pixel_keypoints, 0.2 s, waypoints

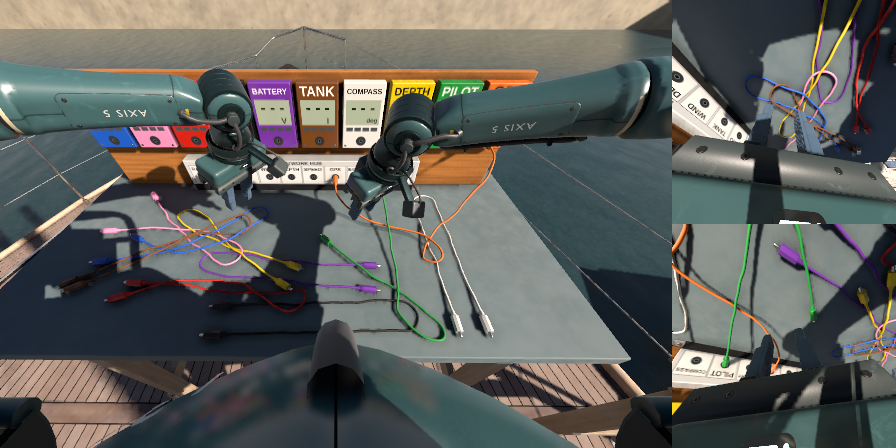R 53 -31 497, -21 46 86, -79 44 -43, 31. L -200 -53 501, -23 55 80, -54 61 -58, 31. Base. Head 0 46. Camera 440, 0 -70 -72

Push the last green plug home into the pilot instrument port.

R519434527509478521491496516 L352402465357488457376463466
